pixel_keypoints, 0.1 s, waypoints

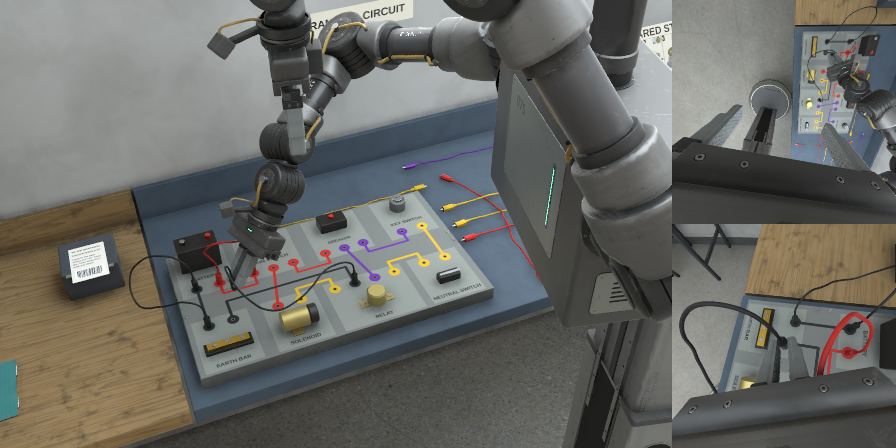R -193 107 1475, -42 88 21, -66 -46 60, 12. L -58 -140 1047, 6 78 63, -12 -62 78, 110. Base. Camera 1135, -5 -78 -63

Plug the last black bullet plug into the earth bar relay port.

R424536528401618526396611521 L449227500 B500500500
